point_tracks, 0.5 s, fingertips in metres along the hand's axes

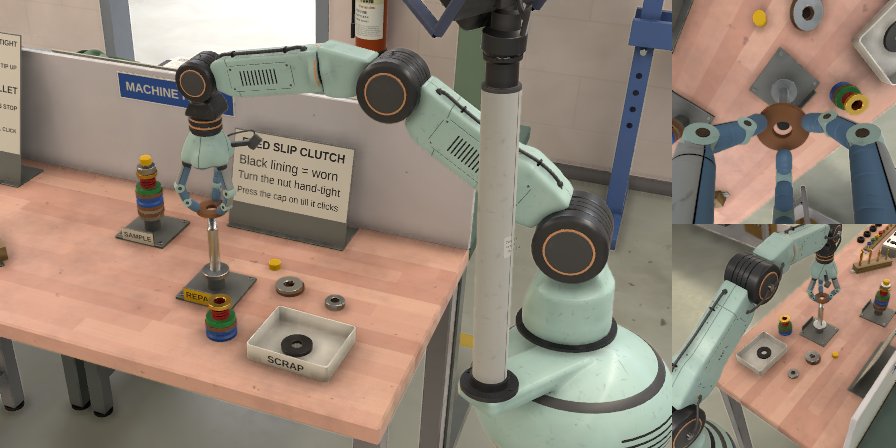R -236 -40 1653, -2 86 51, -21 49 -84, 41, tips 0 -28 145, 25 14 145, -24 14 145. Base. Camera 1000, 1 -86 -50
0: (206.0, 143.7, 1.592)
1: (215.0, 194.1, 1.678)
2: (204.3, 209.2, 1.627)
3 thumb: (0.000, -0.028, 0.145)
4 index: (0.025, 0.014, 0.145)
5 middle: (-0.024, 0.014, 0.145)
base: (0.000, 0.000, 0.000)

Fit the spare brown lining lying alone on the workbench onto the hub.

0: (207.4, 158.3, 1.607)
1: (213.3, 209.3, 1.687)
2: (207.7, 221.1, 1.648)
3 thumb: (0.000, -0.013, 0.139)
4 index: (0.006, 0.003, 0.136)
5 middle: (-0.005, 0.003, 0.136)
